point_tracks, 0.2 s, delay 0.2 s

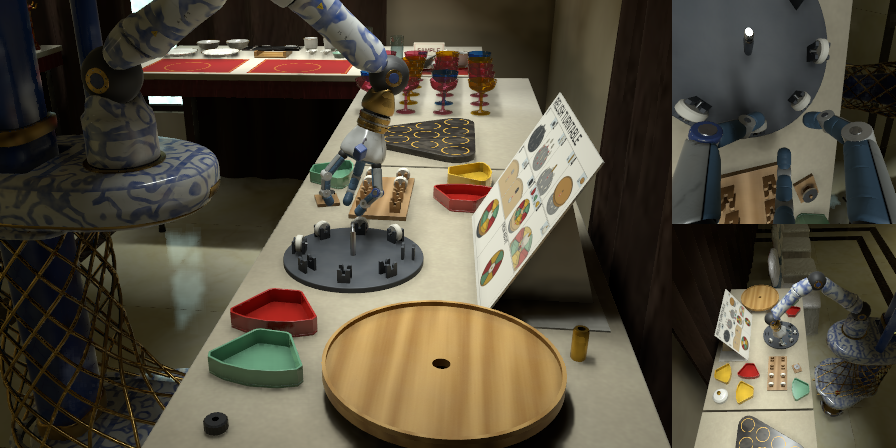R 19 -42 1371, -31 91 26, -74 -41 53, 50, tips 0 -33 146, 29 16 146, -29 17 146. Base. Camera 574, -2 -92 -39
0: (365.1, 142.3, 1.339)
1: (359.0, 208.3, 1.352)
2: (331.5, 194.1, 1.390)
3: (0.000, -0.033, 0.146)
4: (0.029, 0.016, 0.146)
5: (-0.029, 0.017, 0.146)
base: (0.000, 0.000, 0.000)

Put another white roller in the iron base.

0: (372.6, 125.0, 1.457)
1: (377.1, 186.0, 1.469)
2: (344.1, 179.0, 1.477)
